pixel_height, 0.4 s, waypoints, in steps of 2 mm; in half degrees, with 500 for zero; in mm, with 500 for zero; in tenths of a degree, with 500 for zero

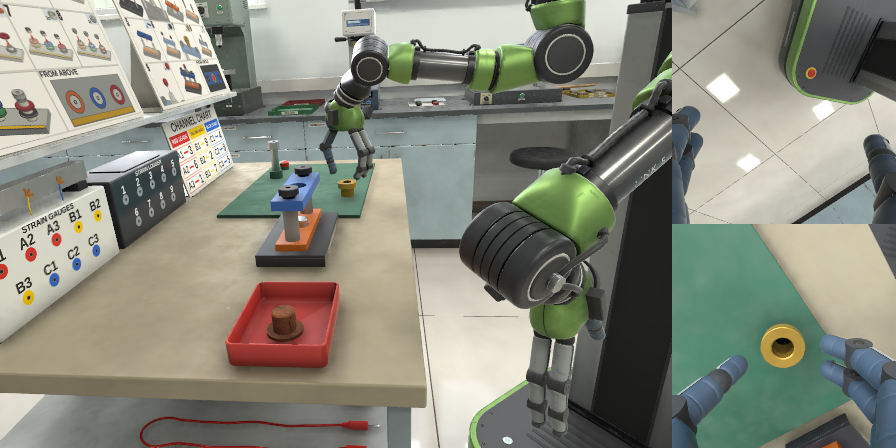R 10 245 980, 0 100 0, 77 0 -63, 58, tips 0 -38 145, 12 37 147, -12 37 147. L 264 373 446, 29 95 10, 68 -28 68, 126, tips 0 75 145, 12 -74 147, -12 -74 147. Base. Camera 1114, -2 36 93, 100 5 0

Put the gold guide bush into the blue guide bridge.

R345178424500500500501t500500500i500500500m500501500 L573371370 B500500500
